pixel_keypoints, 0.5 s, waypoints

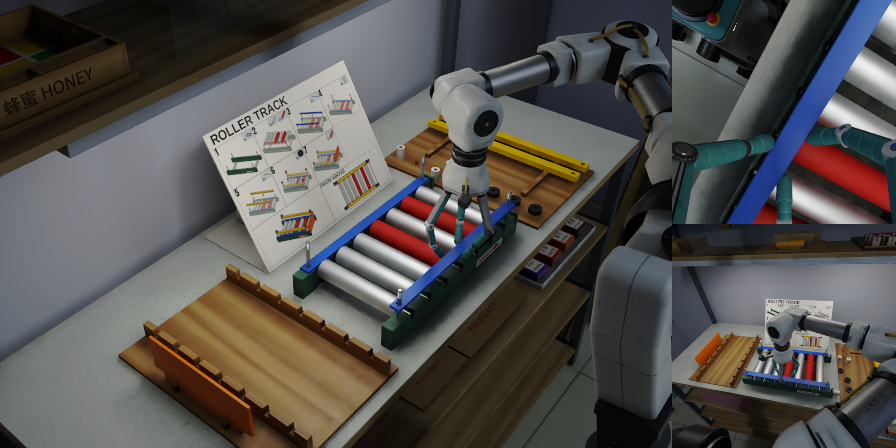R 230 49 1426, 0 80 61, -76 -39 51, 37, tips 0 -17 200, 25 15 199, -25 15 199. Base. Camera 1815, -1 -79 -61

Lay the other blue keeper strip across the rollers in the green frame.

R624477513627559514609546509t500505498i498497499m502496499 B500500500
